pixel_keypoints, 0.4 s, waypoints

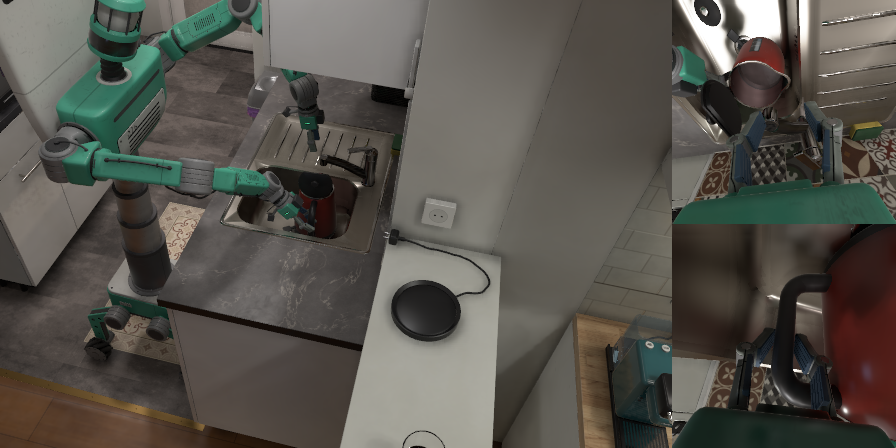R -85 3 2096, 66 60 46, 15 -70 70, 24. L -72 -276 2075, 13 69 71, 14 -72 68, 50. Base. Camera 1480, 5 -70 -72

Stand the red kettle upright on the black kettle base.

R450468500474503504475496496 L468334502474368502468387502
